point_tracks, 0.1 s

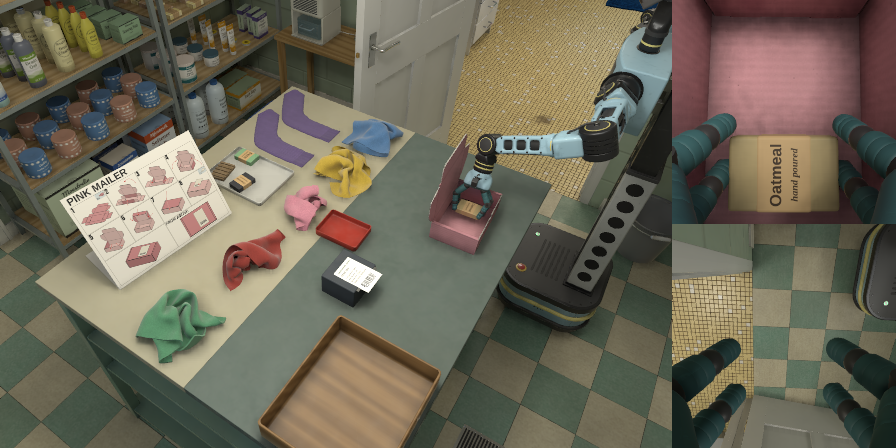R 1275 -682 2251, -1 68 73, -50 63 -60, 57, tips 18 -37 131, 19 36 131, -19 37 131, -19 -37 131. L 429 -48 1677, -21 89 41, -87 -36 34, 65, tips 19 41 131, 19 -40 131, -19 -44 131, -19 44 131. Base. Camera 1233, 1 -69 -73
0: (641.1, 39.7, 2.164)
1: (630.4, 61.8, 2.274)
2: (627.6, 69.8, 2.228)
3: (0.018, -0.037, 0.131)
4: (0.019, 0.036, 0.131)
5: (-0.019, 0.037, 0.131)
6: (-0.019, -0.037, 0.131)
10: (479.8, 173.9, 1.629)
11: (455.3, 203.7, 1.692)
12: (480.2, 213.0, 1.663)
13: (0.019, 0.041, 0.131)
14: (0.019, -0.040, 0.131)
15: (-0.019, -0.044, 0.131)
16: (-0.019, 0.044, 0.131)
base: (0.000, 0.000, 0.000)

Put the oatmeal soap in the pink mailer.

0: (641.2, 39.7, 2.164)
1: (630.4, 61.8, 2.274)
2: (627.6, 69.8, 2.228)
4: (0.019, 0.037, 0.131)
6: (-0.019, -0.036, 0.131)
10: (478.9, 178.1, 1.642)
11: (454.5, 207.4, 1.706)
12: (479.1, 216.8, 1.677)
13: (0.019, 0.041, 0.132)
14: (0.019, -0.041, 0.132)
15: (-0.019, 0.000, 0.120)
16: (-0.019, 0.000, 0.120)
